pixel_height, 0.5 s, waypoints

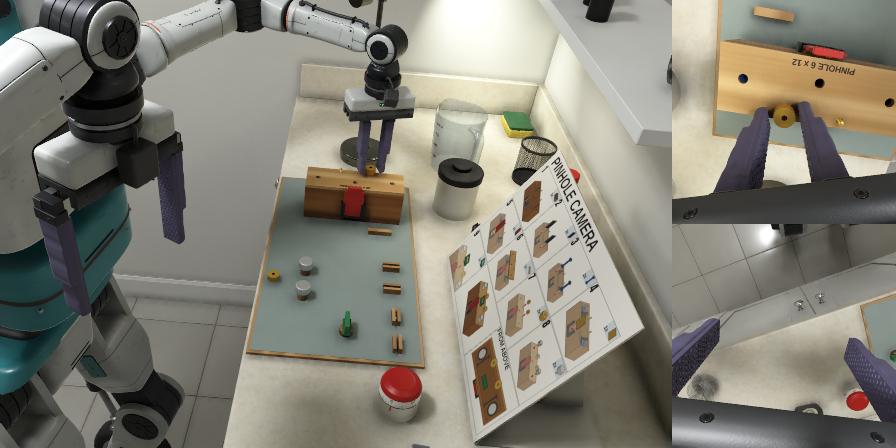R -187 457 510, 0 100 0, 50 0 86, 128. L 125 680 1101, 0 100 0, -96 0 -27, 30. Base. Camera 789, 5 60 80, 100 -8 0

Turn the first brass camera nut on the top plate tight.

R129262332 L370165110500439500470 B500500500
